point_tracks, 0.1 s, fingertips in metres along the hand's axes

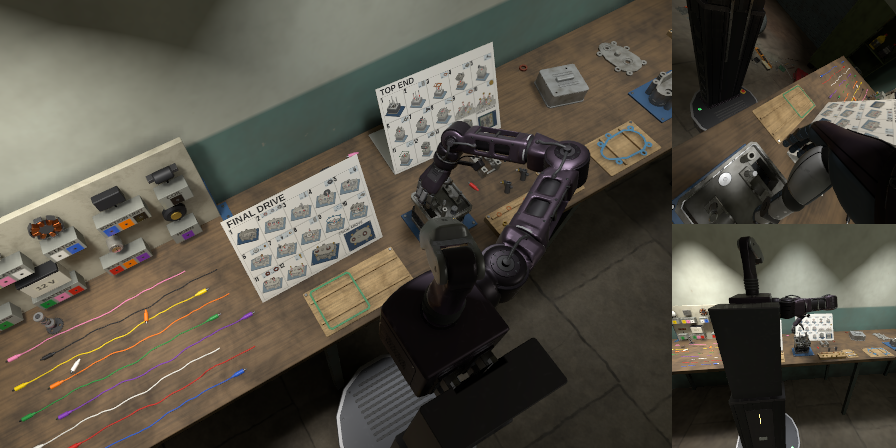R 282 -83 1378, 27 31 91, -72 70 -3, 76, tips 13 -5 104, 18 84 105, 3 84 105, -11 83 102, -24 83 89. Base. Camera 1407, -5 -48 -88
0: (433.6, 175.5, 1.269)
1: (449.9, 180.6, 1.380)
2: (425.0, 204.9, 1.377)
3 thumb: (0.013, -0.005, 0.104)
4 index: (0.018, 0.084, 0.105)
5 middle: (0.003, 0.084, 0.105)
6 ring: (-0.011, 0.083, 0.102)
7 little: (-0.024, 0.083, 0.089)
base: (0.000, 0.000, 0.000)

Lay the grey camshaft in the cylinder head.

0: (433.6, 175.5, 1.269)
1: (450.4, 180.1, 1.380)
2: (424.5, 205.4, 1.377)
3 thumb: (0.013, -0.009, 0.103)
4 index: (0.020, 0.089, 0.104)
5 middle: (0.004, 0.089, 0.105)
6 ring: (-0.010, 0.039, 0.080)
7 little: (-0.019, 0.044, 0.086)
